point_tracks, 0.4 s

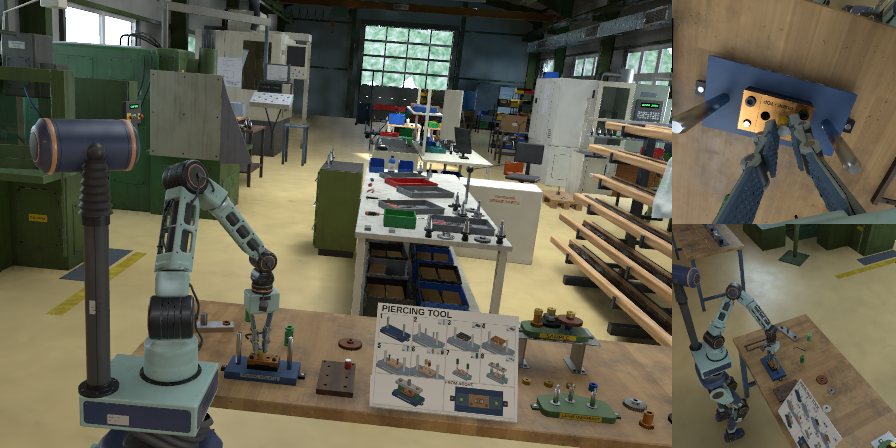R -234 376 1851, -6 97 25, -90 6 -43, 15. Base. Camera 906, 8 -97 -23
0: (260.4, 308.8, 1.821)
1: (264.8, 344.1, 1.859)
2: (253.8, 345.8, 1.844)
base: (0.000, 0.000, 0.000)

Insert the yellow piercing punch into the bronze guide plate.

0: (260.4, 311.0, 1.822)
1: (263.6, 346.5, 1.858)
2: (254.9, 347.8, 1.846)
